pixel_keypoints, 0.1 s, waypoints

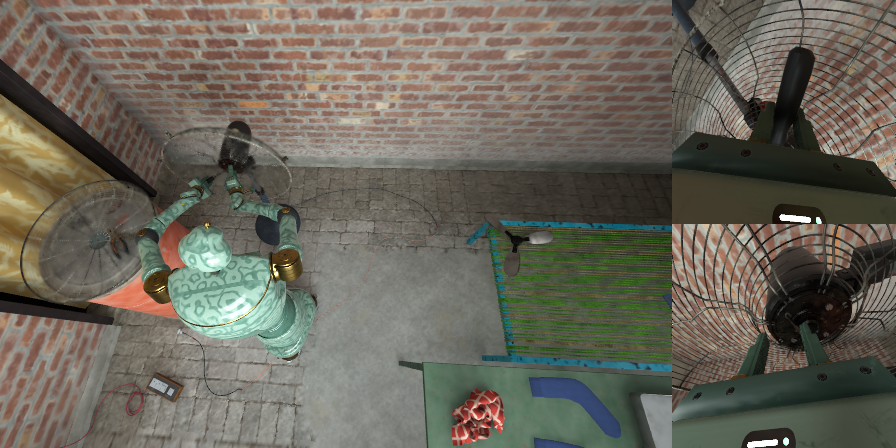R -549 -285 1564, -26 -89 37, 5 36 93, 44. L -723 -247 1672, 9 -56 83, -52 -73 -43, 26. Base. Camera 2359, -4 -40 -91

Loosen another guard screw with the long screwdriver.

R400447500 L365450509374434512376438504 B500500500
